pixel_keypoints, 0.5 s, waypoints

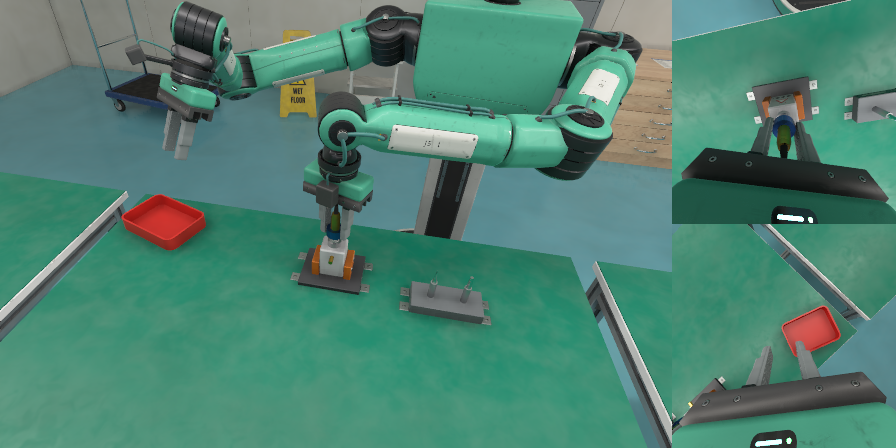R -296 -139 731, -34 88 34, -71 -47 53, 35. L -1 8 726, -5 78 63, 86 35 -38, 31. Camera 580, 4 -77 -63

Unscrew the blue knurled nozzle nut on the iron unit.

R353289500 L502421500508499527489511475
